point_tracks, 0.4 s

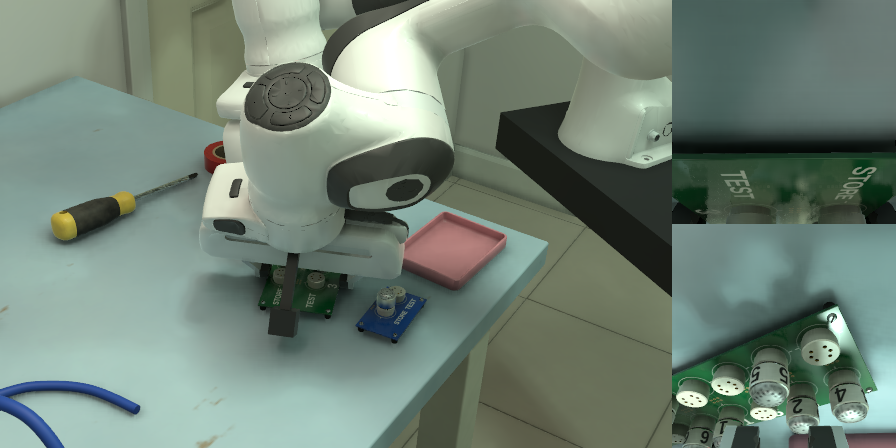R -24 -36 1072, 18 91 37, 62 -40 68, 23. L -32 49 1007, 2 54 84, -99 -12 10, 74. Camera 595, 4 -85 -53
0: (292.0, 85.4, 1.028)
1: (300.9, 197.3, 1.058)
2: (325.4, 182.9, 1.087)
10: (297.8, 206.6, 0.905)
11: (259.5, 264.6, 1.011)
12: (348.9, 276.3, 1.002)

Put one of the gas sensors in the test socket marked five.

0: (277.2, 88.7, 1.027)
1: (291.2, 199.6, 1.060)
2: (310.7, 183.3, 1.092)
10: (297.6, 207.0, 0.905)
11: (265.1, 265.8, 1.011)
12: (342.8, 275.9, 1.002)
